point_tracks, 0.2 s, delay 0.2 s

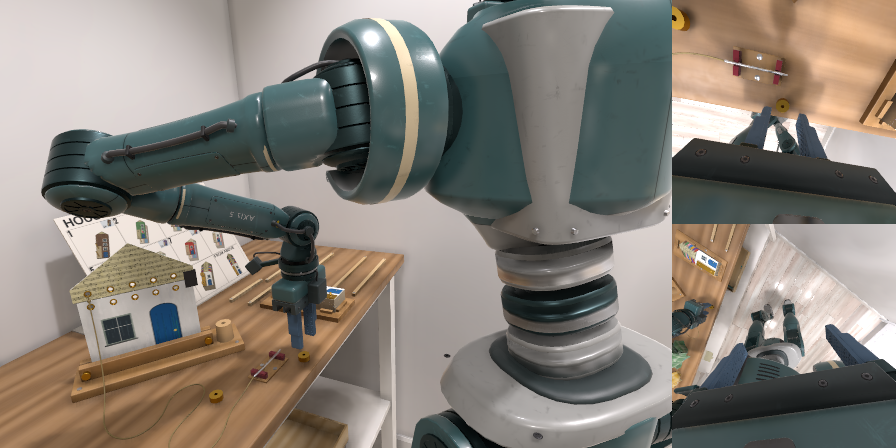R 286 -251 680, 5 96 27, 94 -14 31, 110. L -59 203 707, 4 96 28, 44 -27 86, 36. Base. Camera 438, -5 -96 -27
0: (501.7, 5.1, 0.648)
1: (466.6, 81.8, 0.660)
2: (526.0, 80.0, 0.701)
10: (298.5, 273.5, 0.673)
11: (310.3, 326.3, 0.731)
12: (294.8, 342.0, 0.683)
base: (0.000, 0.000, 0.000)

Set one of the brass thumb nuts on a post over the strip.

0: (501.6, 5.1, 0.648)
1: (466.5, 81.8, 0.660)
2: (526.0, 80.0, 0.701)
10: (298.3, 275.9, 0.674)
11: (310.1, 328.5, 0.731)
12: (294.5, 344.3, 0.683)
